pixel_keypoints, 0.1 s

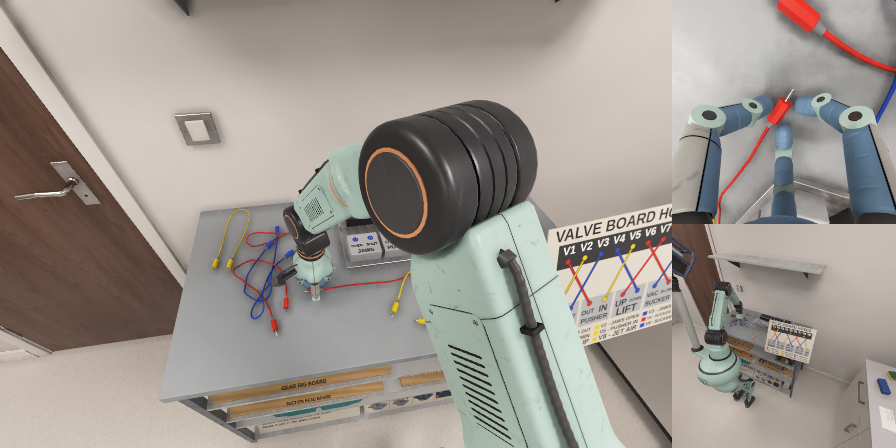R -54 159 735, 0 68 74, -14 -73 67, 25, tips 0 -20 147, 18 10 147, -18 10 146. Base. Camera 1523, 0 -68 -74

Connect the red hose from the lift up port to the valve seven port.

R475553504479607501477580507t500500500i500500500m500500500 B500500500
